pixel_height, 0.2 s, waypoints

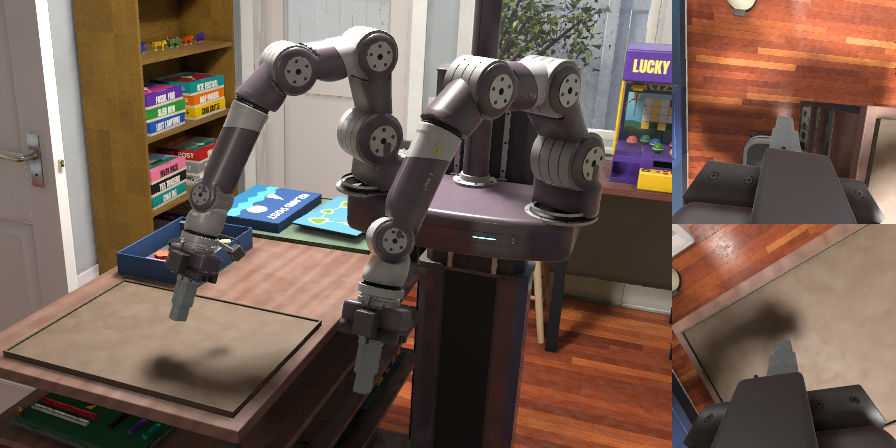R -279 641 1270, -26 92 -29, -75 0 66, 0. L 51 623 1009, -16 94 -31, -89 0 46, 0. Base. Camera 738, 1 34 94, 100 -2 0

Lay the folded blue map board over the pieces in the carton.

R176328096496487503501 L353390105497501502501 B500500500
